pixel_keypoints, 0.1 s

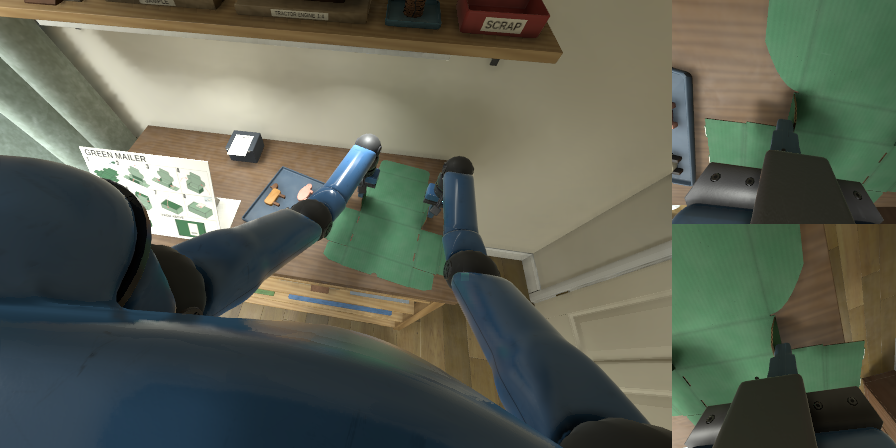R 335 -40 897, 0 49 87, 94 30 -16, 0. L 95 -115 941, 0 50 87, 94 29 -17, 0. Base. Camera 833, 0 -49 -87

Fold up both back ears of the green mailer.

R598451512582479512589483511 L534424503535458500527455503 B500500500
